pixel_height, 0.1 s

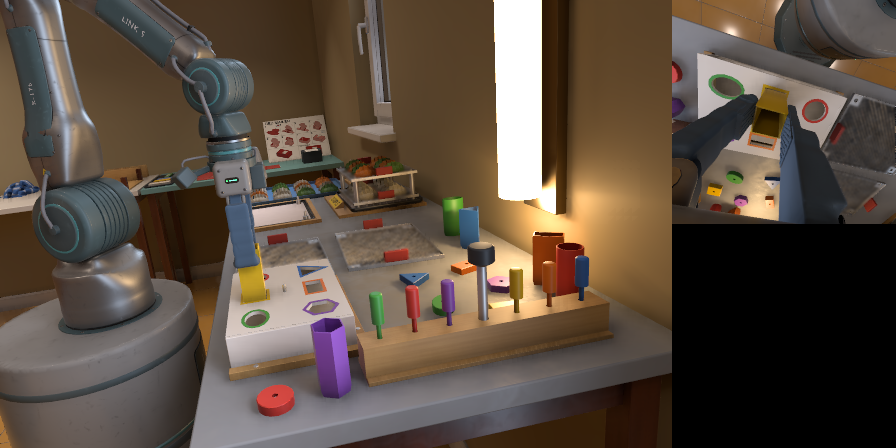R -163 218 691, -1 100 2, -16 -2 99, 33. Base. Camera 336, -3 26 96, 99 11 0

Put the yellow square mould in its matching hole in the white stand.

R248263100500500500494 B500500500
